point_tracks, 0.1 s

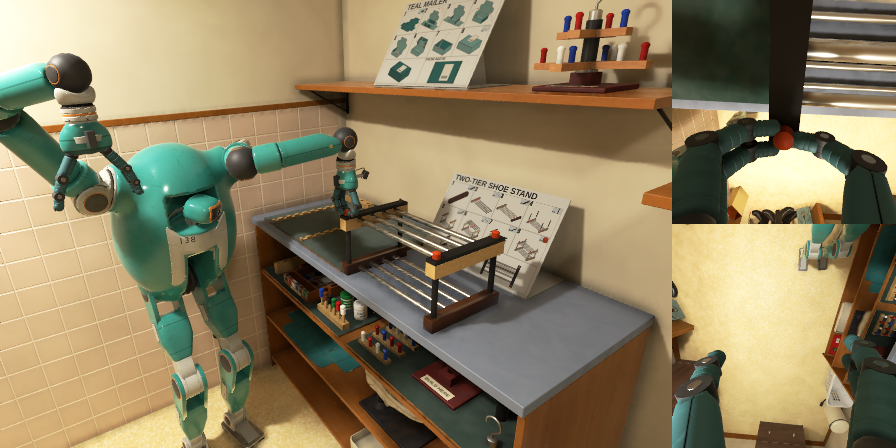R -484 -60 868, 4 94 35, 72 -27 64, 126, tips 0 -75 146, 12 74 147, -12 74 147. L 36 -28 1316, 4 92 38, 53 30 -79, 10, tips 0 16 129, 12 -12 130, -12 -11 130. Base. Camera 1485, -4 -93 -36
0: (84.1, 134.8, 0.826)
1: (58.2, 202.4, 0.821)
2: (135.1, 186.1, 0.914)
3: (0.000, -0.075, 0.146)
4: (0.012, 0.074, 0.147)
5: (-0.012, 0.074, 0.147)
10: (345.4, 176.7, 1.270)
11: (349.3, 215.4, 1.304)
12: (343.9, 212.6, 1.328)
13: (0.000, 0.016, 0.129)
14: (0.012, -0.012, 0.130)
15: (-0.012, -0.011, 0.130)
base: (0.000, 0.000, 0.000)

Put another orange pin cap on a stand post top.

0: (84.2, 134.7, 0.826)
1: (58.3, 202.3, 0.821)
2: (135.2, 186.0, 0.914)
10: (345.4, 177.2, 1.270)
11: (349.0, 215.7, 1.305)
12: (344.2, 213.2, 1.327)
13: (0.000, 0.015, 0.129)
14: (0.012, -0.011, 0.130)
15: (-0.012, -0.010, 0.130)
